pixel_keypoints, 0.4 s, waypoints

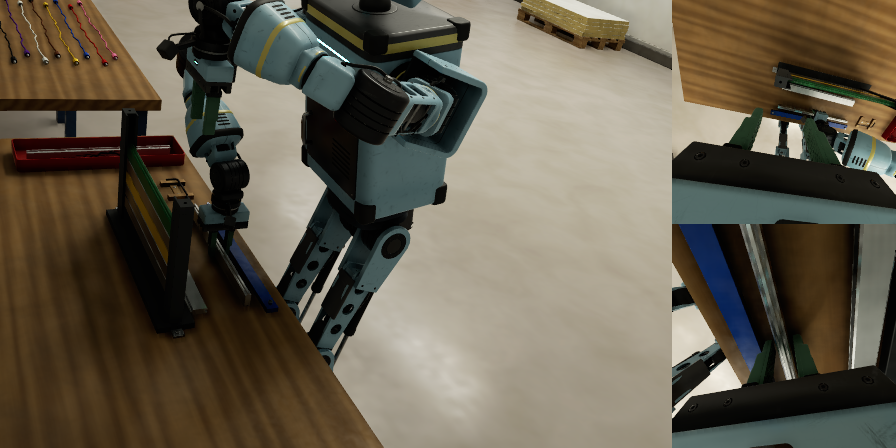R -286 65 1664, -20 85 49, -87 8 -49, 26. L -239 -187 1225, -21 85 49, -46 -53 72, 58. Base. Camera 946, 20 -85 -49

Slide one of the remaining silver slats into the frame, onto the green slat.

R389475500387538496379538504 L375248500 B500500500
